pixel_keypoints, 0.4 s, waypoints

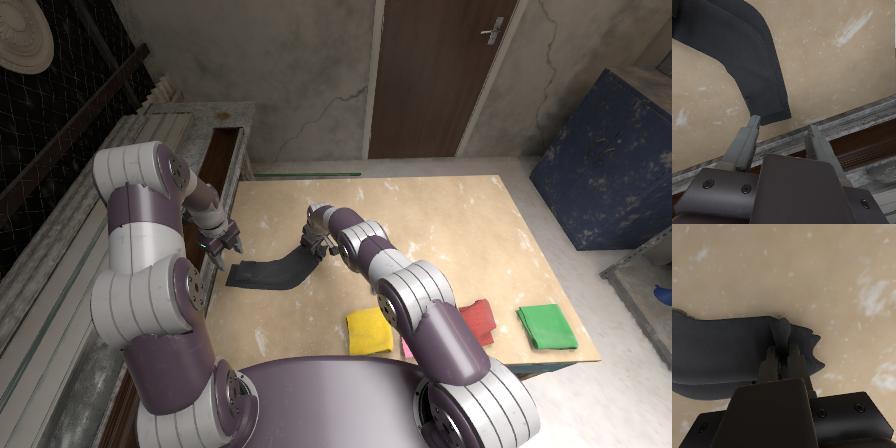R -80 85 1011, -16 50 85, 63 -61 48, 14. L -303 96 822, 2 68 74, -48 65 -59, 60. Base. Head 0 52. Camera 1687, 0 -62 -79

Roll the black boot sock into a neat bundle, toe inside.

R480512500473539502478533497 L380507500
